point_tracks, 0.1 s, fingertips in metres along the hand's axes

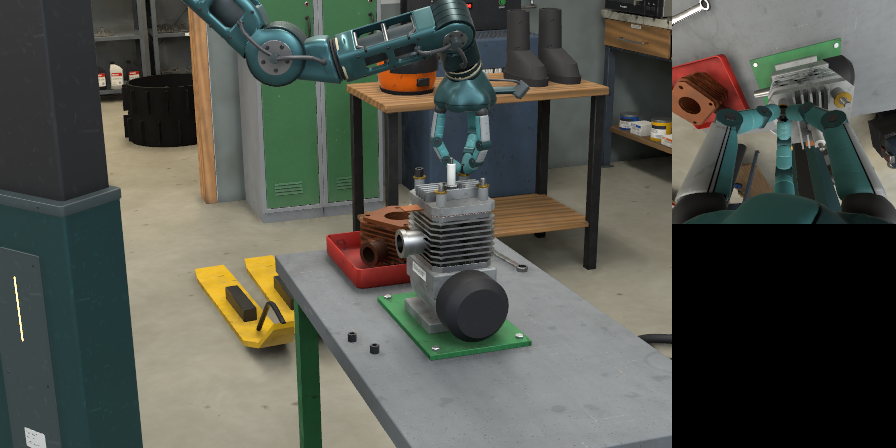R 208 -97 1656, 2 95 30, -45 27 -85, 8, tips 0 -14 151, 10 6 150, -10 6 151. Base. Camera 664, -3 -95 -30
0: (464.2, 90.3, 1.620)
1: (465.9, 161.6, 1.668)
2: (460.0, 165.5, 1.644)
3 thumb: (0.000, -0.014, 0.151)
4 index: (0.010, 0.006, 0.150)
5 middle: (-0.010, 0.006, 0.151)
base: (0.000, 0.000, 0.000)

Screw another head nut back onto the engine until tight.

0: (464.3, 90.3, 1.620)
1: (467.8, 162.5, 1.662)
2: (458.8, 164.5, 1.651)
3 thumb: (0.000, -0.012, 0.149)
4 index: (0.007, 0.004, 0.148)
5 middle: (-0.008, 0.004, 0.149)
